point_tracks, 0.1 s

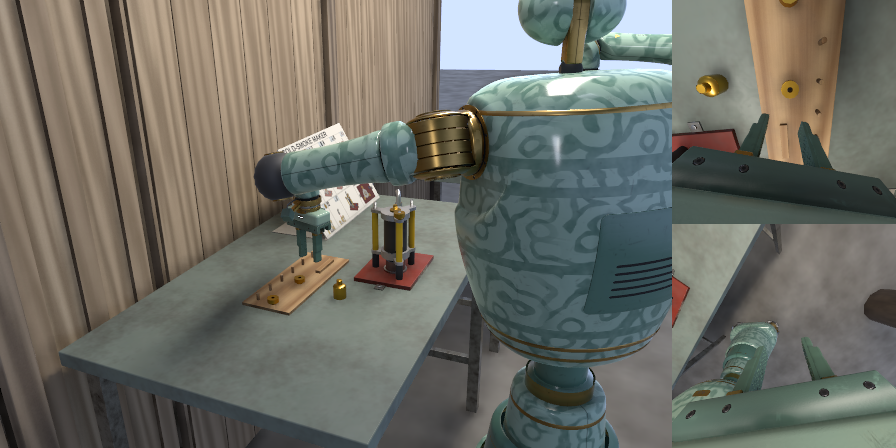R 608 -231 1444, 4 94 35, 89 -19 41, 48. L -65 76 1442, 3 94 35, -72 -22 66, 42. Base. Camera 654, -4 -93 -36
0: (582.7, 82.0, 1.402)
1: (567.4, 132.5, 1.430)
2: (587.1, 129.2, 1.458)
10: (306.6, 208.1, 1.399)
11: (300.7, 250.2, 1.462)
12: (317.7, 256.5, 1.421)
base: (0.000, 0.000, 0.000)

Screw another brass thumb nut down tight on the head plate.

0: (582.8, 82.0, 1.402)
1: (567.5, 132.6, 1.430)
2: (587.2, 129.2, 1.458)
10: (303.1, 211.2, 1.404)
11: (296.1, 253.7, 1.463)
12: (315.6, 258.7, 1.430)
